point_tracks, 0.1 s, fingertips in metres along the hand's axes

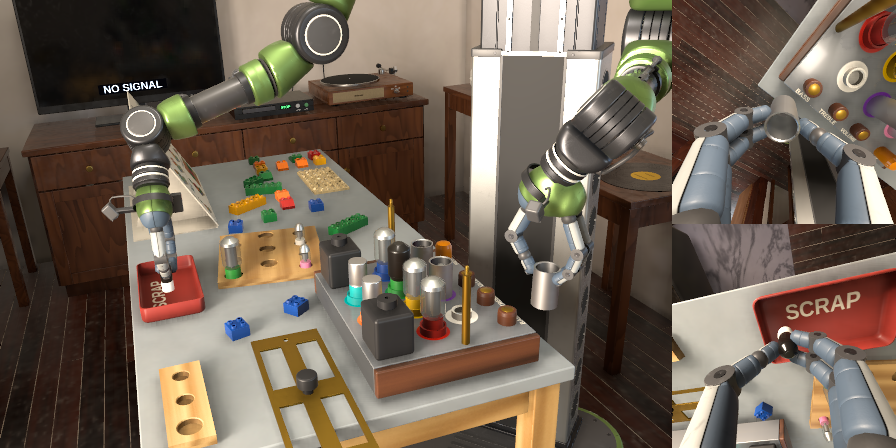R -296 77 1147, 6 92 38, -20 -36 91, 8, tips 0 -11 144, 12 15 146, -12 12 145. L 300 63 943, 6 92 38, -78 -20 59, 28, tips 0 23 144, 12 -22 146, -12 -22 146. Base. Camera 570, -6 -92 -38
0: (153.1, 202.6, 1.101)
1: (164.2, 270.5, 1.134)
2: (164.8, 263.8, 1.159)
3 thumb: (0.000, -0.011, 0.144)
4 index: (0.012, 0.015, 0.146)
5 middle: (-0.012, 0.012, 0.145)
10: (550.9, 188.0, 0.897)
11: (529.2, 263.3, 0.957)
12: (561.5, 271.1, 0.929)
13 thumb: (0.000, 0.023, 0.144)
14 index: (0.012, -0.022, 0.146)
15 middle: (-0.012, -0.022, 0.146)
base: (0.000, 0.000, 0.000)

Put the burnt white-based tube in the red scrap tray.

0: (158.0, 214.8, 1.111)
1: (169.0, 280.9, 1.147)
2: (169.3, 276.0, 1.165)
3 thumb: (0.000, 0.018, 0.127)
4 index: (0.012, -0.013, 0.131)
5 middle: (-0.012, -0.012, 0.133)
10: (550.9, 187.9, 0.897)
11: (534.2, 264.4, 0.953)
12: (556.2, 269.8, 0.933)
13 thumb: (0.000, 0.000, 0.136)
14 index: (0.012, 0.000, 0.138)
15 middle: (-0.012, -0.002, 0.139)
